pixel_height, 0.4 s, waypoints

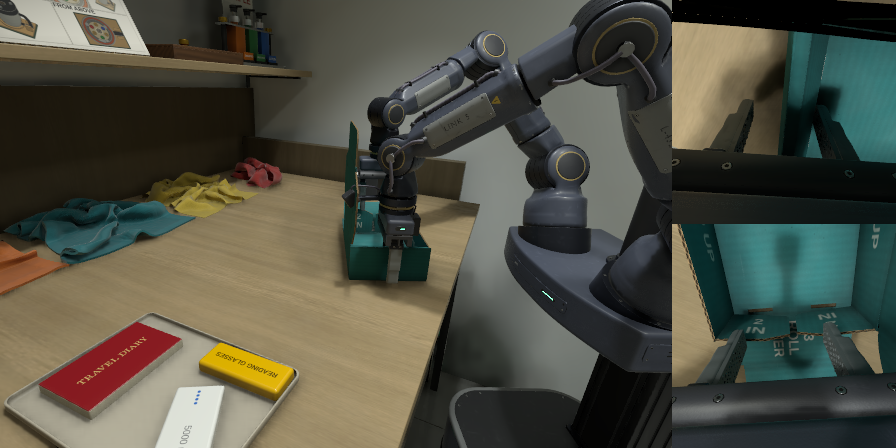R 120 284 864, 1 100 0, -100 1 -4, 73. L 118 336 631, 0 100 0, -2 0 100, 57. Base. Camera 363, 1 36 93, 100 -4 0

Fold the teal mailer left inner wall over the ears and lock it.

R377207073500500501499 L388267028500499499460 B500500500
